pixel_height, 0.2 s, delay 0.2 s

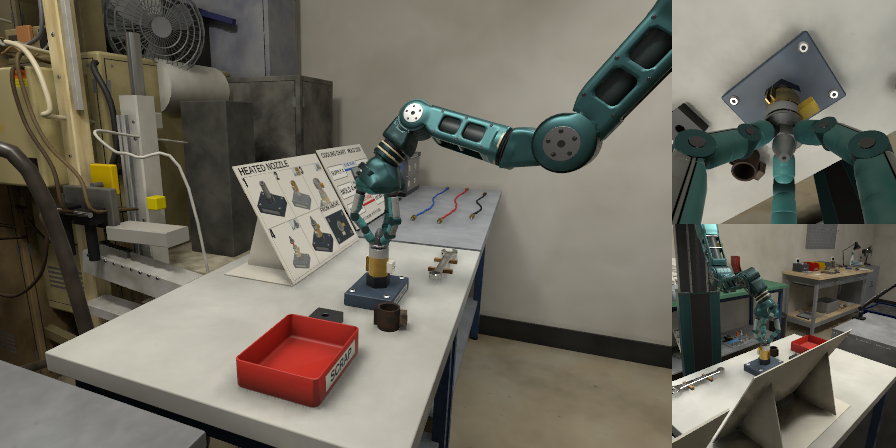R 90 233 857, 1 100 0, 100 -1 0, 19, tips 0 -18 152, 16 9 152, -15 8 152. Base. Camera 369, 0 24 97, 100 0 0

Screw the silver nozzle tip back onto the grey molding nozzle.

R378235136499409500505t500498499i502501499m498501500
